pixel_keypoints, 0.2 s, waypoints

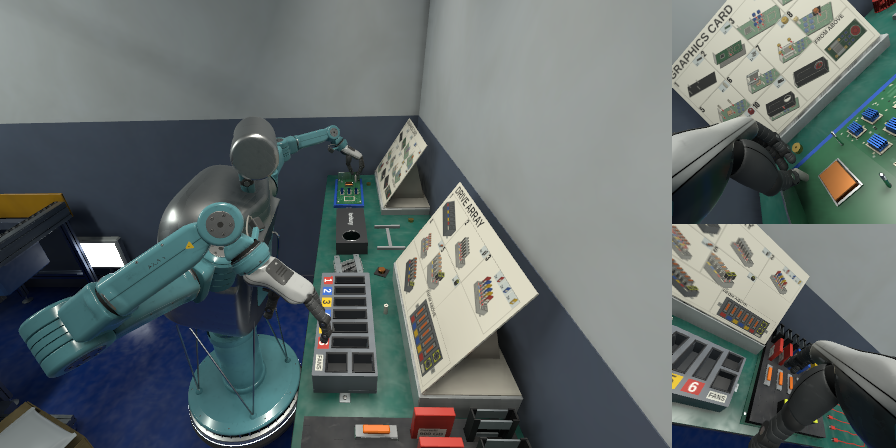R -71 177 603, 3 86 51, 92 18 -34, 96, tips 15 -12 123, 21 106 124, 4 106 125. L 94 -255 1653, 7 85 53, -100 4 7, 9, tips 16 -35 125, 24 -60 125, 7 -59 125. Base. Camera 701, -3 -86 -52

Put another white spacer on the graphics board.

Rt500500500i500500500 L518383488514418489523417487t500507500i500495500m500494500 B500500500
